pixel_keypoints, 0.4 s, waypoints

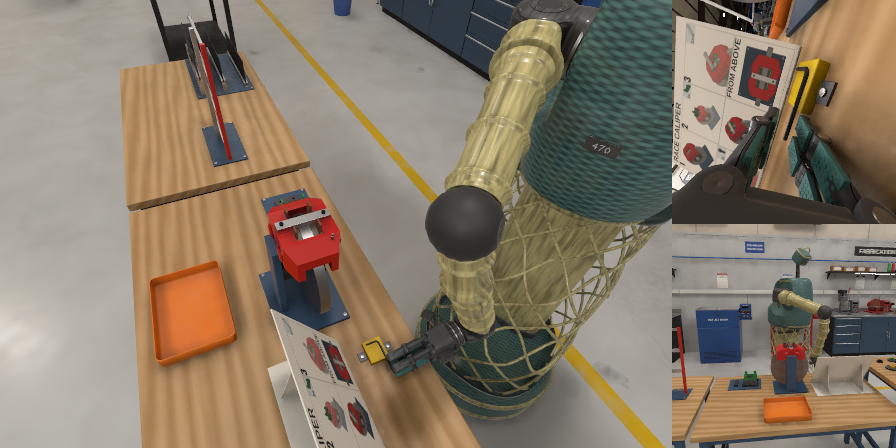R 156 349 933, -90 43 -8, 22 60 77, 25. Base. Camera 944, 1 -69 -72

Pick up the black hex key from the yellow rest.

R597676496555704496557712496 B500500500
